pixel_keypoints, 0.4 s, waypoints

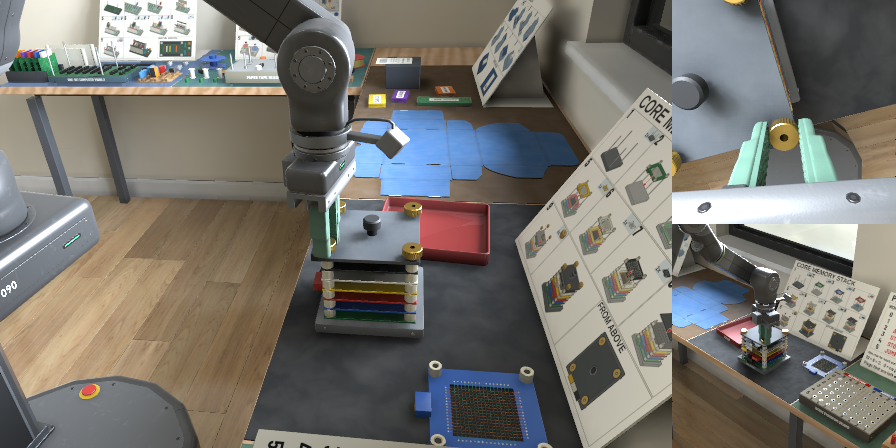R -12 22 677, 4 87 50, -32 48 -81, 23. Base. Camera 1241, -4 -86 -50

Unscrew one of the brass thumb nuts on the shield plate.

R486393500509513494471535507 B500500500
